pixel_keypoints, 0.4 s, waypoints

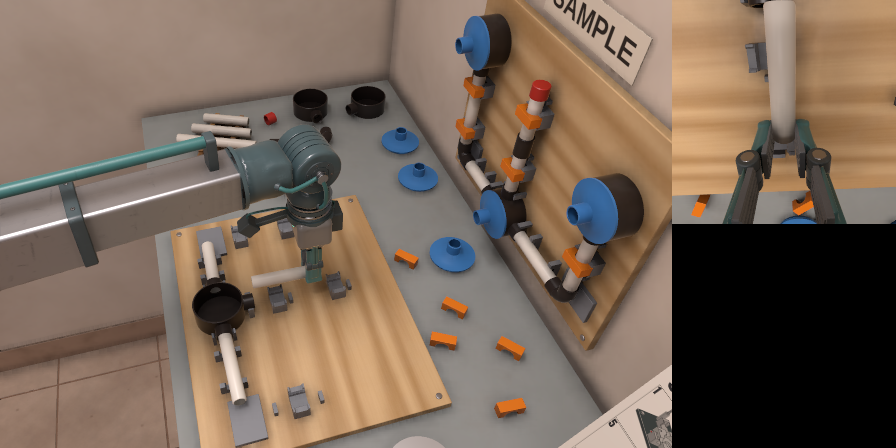R -40 70 956, -1 69 72, -27 -70 66, 18. Base. Camera 1662, 1 -69 -72

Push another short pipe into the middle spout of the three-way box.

R476504509479589511475569505 B500500500
